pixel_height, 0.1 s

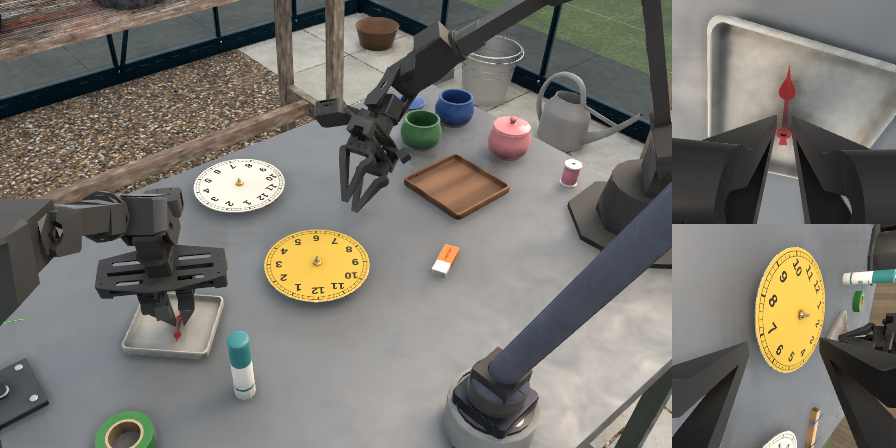R 24 569 747, -40 61 -68, -32 -79 -52, 48. L -202 615 556, 1 98 18, -99 3 -11, 10. Camera 636, 0 64 77, 100 0 0

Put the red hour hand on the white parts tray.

R354180093500500500500 L178315020500500500507
